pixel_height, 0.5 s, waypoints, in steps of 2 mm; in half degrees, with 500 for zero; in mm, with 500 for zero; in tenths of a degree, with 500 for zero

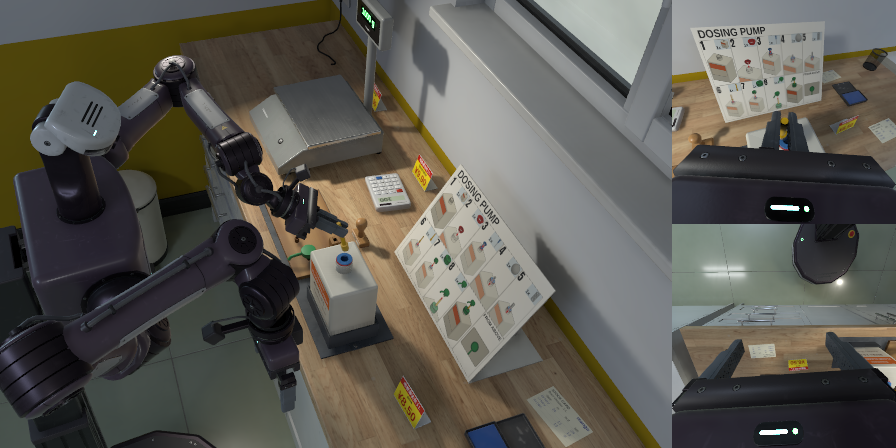R -72 960 636, 0 100 0, -41 0 91, 110. L 41 1050 1060, 87 50 -3, -3 0 -100, 9. Base. Camera 2248, 2 70 71, 100 -3 0

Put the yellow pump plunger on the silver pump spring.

R273373644 L341235594500504499492 B500500500
